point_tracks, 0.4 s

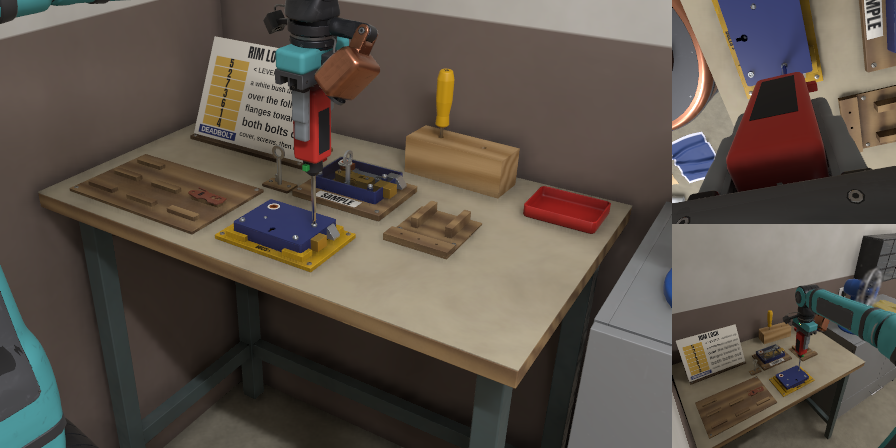R -33 -139 1088, -2 87 49, 57 -39 72, 42. Camera 582, 0 -88 -47
0: (312.3, 42.0, 1.030)
1: (299.0, 131.8, 1.066)
2: (324.7, 118.8, 1.111)

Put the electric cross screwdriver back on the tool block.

0: (314.8, 27.7, 1.023)
1: (303.8, 117.6, 1.063)
2: (325.2, 107.0, 1.100)
